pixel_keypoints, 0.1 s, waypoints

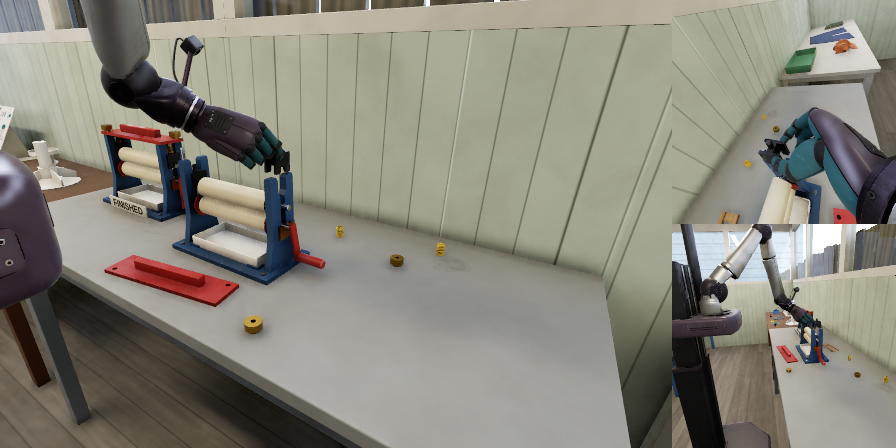R -123 -130 655, 37 33 87, 86 23 -45, 13, tips 16 28 124, 15 66 125, 7 45 63, -10 43 56, -22 42 51. Base. Camera 397, 2 -92 -40

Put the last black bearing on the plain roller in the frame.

R394347510430402503439404512t502519494i503481494m500500500r500500500l500500500 B500501500
